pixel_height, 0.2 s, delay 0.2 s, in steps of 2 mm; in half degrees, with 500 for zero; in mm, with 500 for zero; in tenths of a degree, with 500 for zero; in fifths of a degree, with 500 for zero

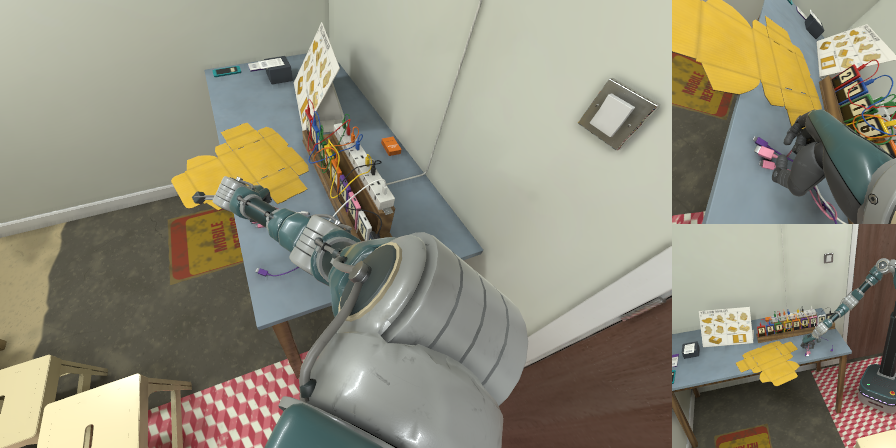R -246 740 609, 8 100 -1, 4 0 100, 7, tips 17 31 106, 18 64 108, 7 43 74, -10 41 66, -22 39 59. Base. Head -65 52. Camera 1589, 0 79 61, 100 0 0

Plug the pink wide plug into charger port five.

R262218411500500498501t500500500i500500500m500499499r500500499l500500500 B500500500 E499500
